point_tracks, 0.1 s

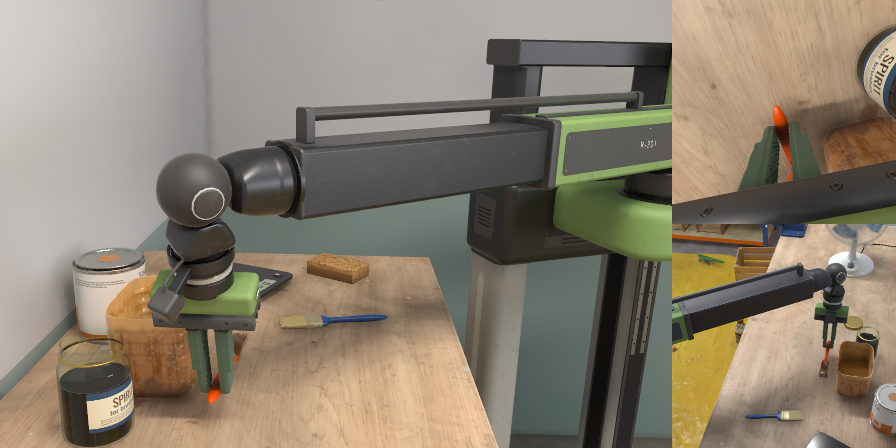R -143 185 788, -1 85 52, -100 -4 4, 14. Camera 1329, 2 -96 -27
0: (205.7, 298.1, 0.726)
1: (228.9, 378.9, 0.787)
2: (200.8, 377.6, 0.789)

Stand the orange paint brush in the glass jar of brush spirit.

0: (212.1, 299.8, 0.722)
1: (225.5, 381.0, 0.783)
2: (208.4, 379.8, 0.784)
